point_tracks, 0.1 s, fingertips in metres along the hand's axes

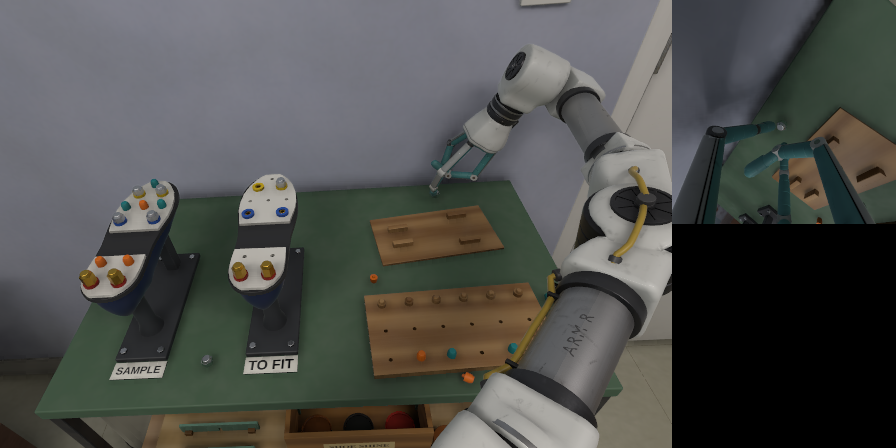R 228 -77 894, -34 58 74, 12 81 -58, 46, tips 0 -22 200, -38 -22 146, -19 11 199. Base. Camera 590, -6 -74 -67
0: (472.3, 147.8, 0.805)
1: (436.0, 176.3, 0.913)
2: (444.3, 199.3, 0.875)
3 thumb: (0.000, -0.022, 0.200)
4 index: (-0.038, -0.022, 0.146)
5 middle: (-0.019, 0.011, 0.199)
base: (0.000, 0.000, 0.000)

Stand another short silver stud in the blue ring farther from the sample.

0: (470.0, 154.5, 0.823)
1: (434.7, 181.5, 0.931)
2: (442.7, 204.5, 0.893)
4 index: (-0.039, -0.022, 0.143)
